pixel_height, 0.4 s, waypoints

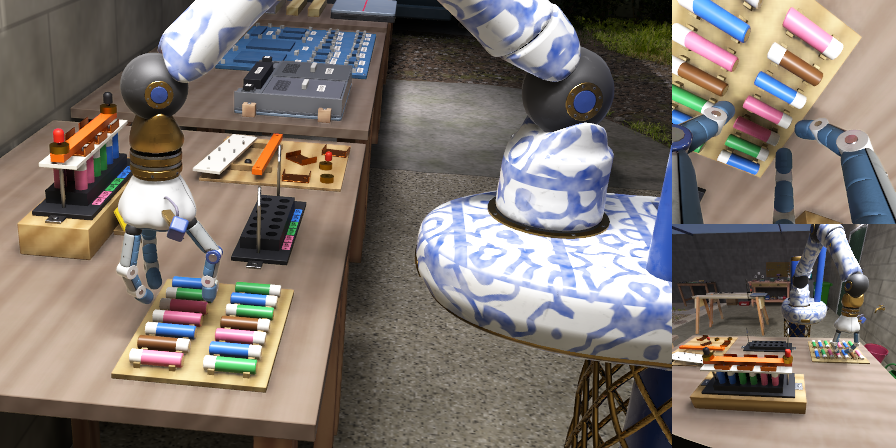R -192 499 960, -1 100 1, -100 -1 8, 53, tips 0 -61 147, 18 10 147, -18 10 147. Base. Camera 557, 2 39 92, 100 -5 0

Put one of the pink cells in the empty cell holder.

R162301038499500499499t500500499i500500500m500500500 B500500500
